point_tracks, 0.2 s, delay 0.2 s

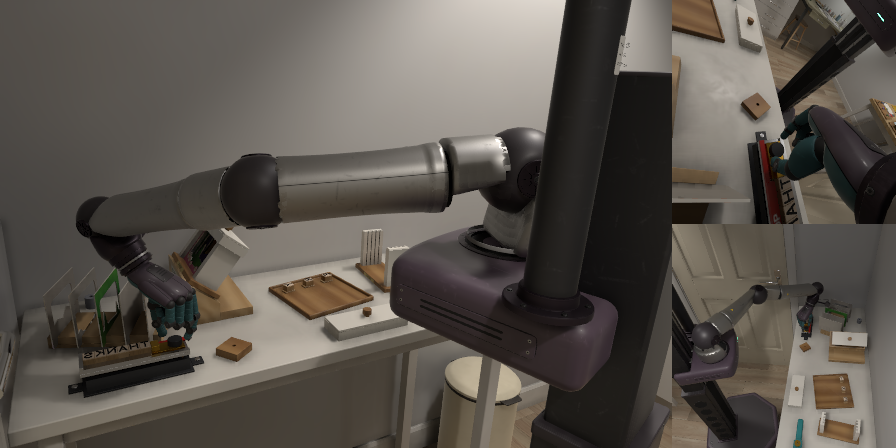R -290 194 909, -4 95 29, 99 9 -14, 19, tips 15 23 124, 15 71 126, 6 43 74, -10 39 65, -22 39 59. Base. Camera 533, 4 -96 -29
0: (170.5, 268.8, 0.874)
1: (164.1, 329.2, 0.912)
2: (184.5, 331.7, 0.906)
3: (0.015, 0.023, 0.124)
4: (0.015, 0.071, 0.126)
5: (0.006, 0.043, 0.074)
6: (-0.010, 0.039, 0.065)
7: (-0.022, 0.039, 0.059)
base: (0.000, 0.000, 0.000)

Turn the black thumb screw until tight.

0: (169.6, 267.2, 0.873)
1: (163.0, 332.3, 0.896)
2: (183.6, 325.6, 0.922)
4: (0.015, 0.070, 0.126)
6: (-0.010, 0.040, 0.066)
7: (-0.021, 0.039, 0.059)
